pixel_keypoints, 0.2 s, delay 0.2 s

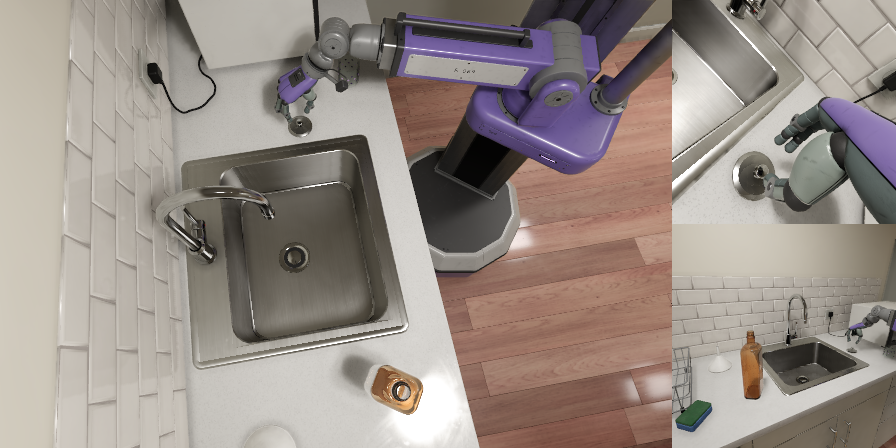R -100 -290 1077, 1 32 95, -93 34 -11, 35, tips 15 22 122, 24 73 123, 6 73 123, -9 31 78, -19 32 71. Camera 1911, -1 -32 -95

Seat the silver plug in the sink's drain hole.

R456294512471332511451342511t500500500i500500500m500500500r500500500l501500500
